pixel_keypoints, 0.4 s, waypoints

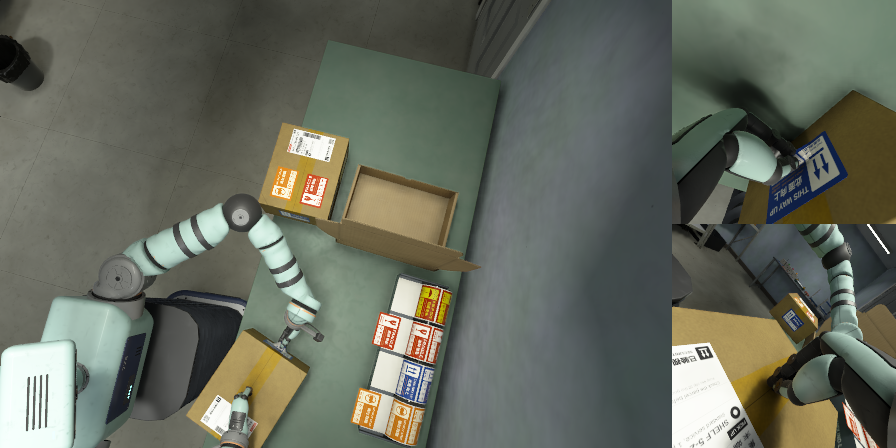R -235 448 1062, 6 -6 100, 15 -99 -7, 0, tips 11 40 102, 18 40 105, 4 42 105. L -153 348 1167, -52 83 19, -9 17 -98, 0, tips 13 -37 102, 19 -44 106, 2 -46 107. Base. Camera 1270, -1 -20 -98

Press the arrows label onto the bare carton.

R398788509410757508411746508t503507497i499493497m500495498 L469626513446680500447676501t500501500i500499500m500498500 B500500500
